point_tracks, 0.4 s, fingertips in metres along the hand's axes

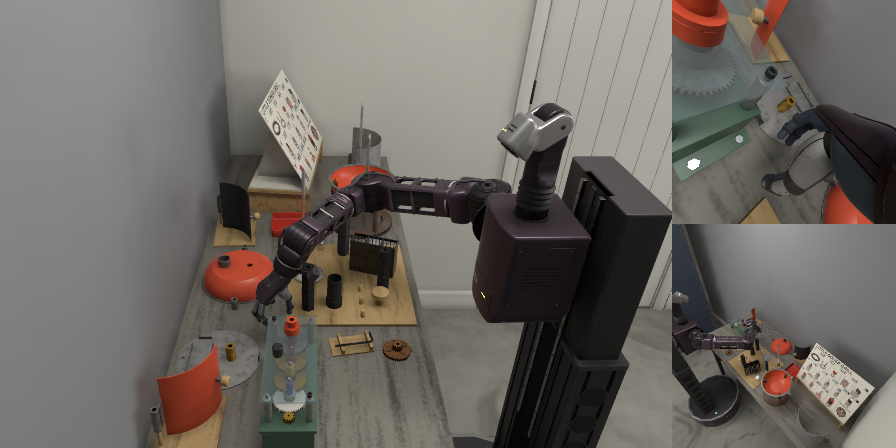R -138 214 1361, 14 80 59, -90 34 -25, 46, tips 12 10 104, 20 69 105, 6 69 105, -9 34 56, -18 33 50. Base. Camera 983, 3 -85 -52
0: (265.5, 276.2, 1.291)
1: (289.2, 309.1, 1.370)
2: (263.1, 319.8, 1.353)
3 thumb: (0.012, 0.010, 0.104)
4 index: (0.020, 0.069, 0.105)
5 middle: (0.006, 0.069, 0.105)
6 ring: (-0.009, 0.034, 0.056)
7 little: (-0.018, 0.033, 0.050)
base: (0.000, 0.000, 0.000)

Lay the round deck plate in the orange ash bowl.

0: (227.3, 285.2, 1.256)
1: (255.2, 322.1, 1.324)
2: (226.7, 328.6, 1.321)
6 ring: (-0.009, 0.034, 0.055)
7 little: (-0.017, 0.033, 0.050)
